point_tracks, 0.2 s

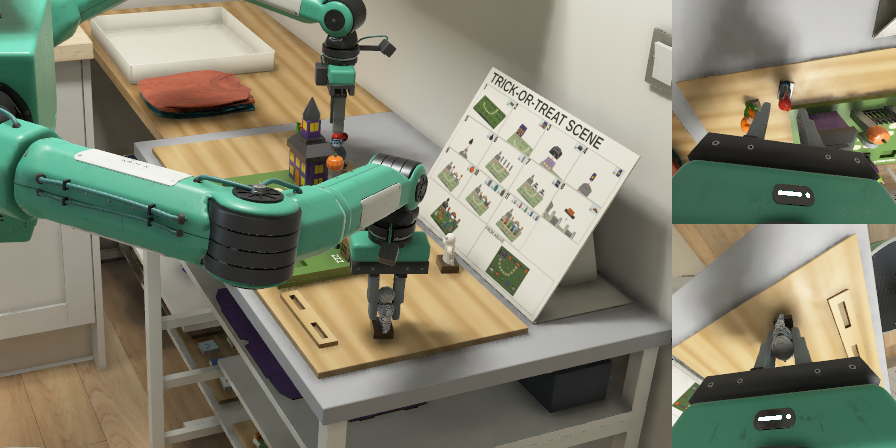R 71 127 1654, -5 89 45, -99 0 -11, 23. L 2 -194 2132, -5 89 45, 10 45 -89, 40. Base. Camera 1709, 5 -89 -45
0: (389.1, 236.9, 1.600)
1: (397.5, 308.7, 1.657)
2: (368.9, 308.9, 1.652)
10: (339.2, 60.5, 2.078)
11: (337.4, 126.7, 2.105)
12: (334.3, 115.1, 2.158)
base: (0.000, 0.000, 0.000)

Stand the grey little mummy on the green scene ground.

0: (389.2, 236.9, 1.600)
1: (389.9, 308.7, 1.655)
2: (376.5, 308.8, 1.653)
10: (339.5, 60.1, 2.078)
11: (337.7, 126.4, 2.105)
12: (334.7, 114.8, 2.158)
